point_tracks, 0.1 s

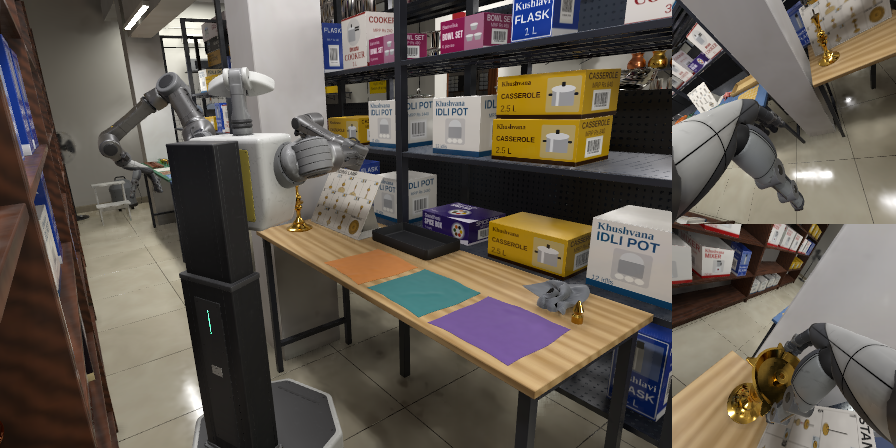R -184 -266 1975, 0 97 26, -66 -20 72, 89, tips 10 0 134, 26 106 136, 8 104 136, -11 46 60. L -792 -132 1781, 6 96 28, -55 26 -79, 104, tips 9 10 133, 25 -112 135, 7 -113 135, -11 -113 131. Base. Camera 597, -6 -96 -28
0: (294.8, 139.3, 1.944)
1: (302.4, 166.8, 1.935)
2: (288.4, 164.5, 2.014)
3: (0.010, 0.000, 0.134)
4: (0.026, 0.106, 0.136)
5: (0.008, 0.104, 0.136)
6: (-0.011, 0.046, 0.060)
10: (140.4, 162.9, 1.748)
11: (132.0, 194.6, 1.732)
12: (158.7, 188.6, 1.830)
13: (0.009, 0.010, 0.133)
14: (0.025, -0.112, 0.135)
15: (0.007, -0.113, 0.135)
16: (-0.011, -0.113, 0.131)
base: (0.000, 0.000, 0.000)

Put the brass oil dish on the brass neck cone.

0: (293.4, 140.1, 1.968)
1: (300.0, 167.2, 1.966)
2: (288.2, 165.0, 2.034)
3: (0.009, 0.029, 0.134)
4: (0.024, 0.092, 0.138)
5: (0.006, 0.089, 0.135)
10: (140.4, 162.9, 1.748)
11: (132.0, 194.6, 1.732)
12: (158.6, 188.6, 1.830)
